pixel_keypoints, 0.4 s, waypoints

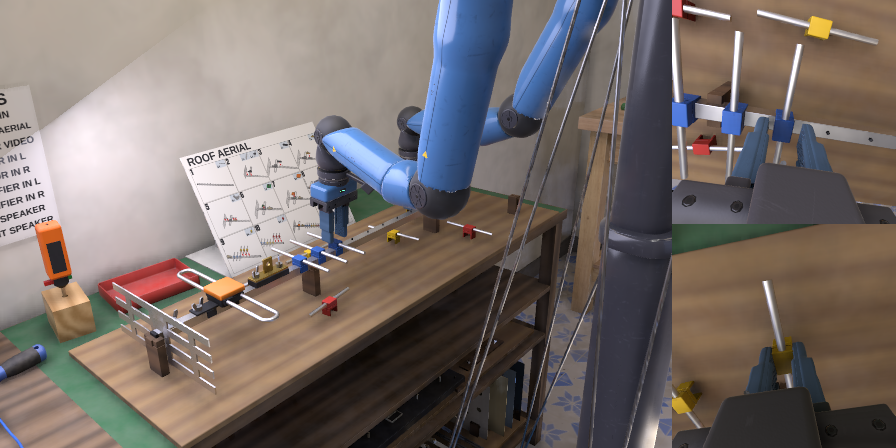R 203 -55 1691, 5 92 39, 69 -31 65, 19. L -4 20 1369, 1 90 44, 69 -32 65, 31. Base. Camera 666, -4 -92 -38

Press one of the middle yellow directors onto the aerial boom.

R571350468569420471574417464 L496368443500441455483452454 B500500500
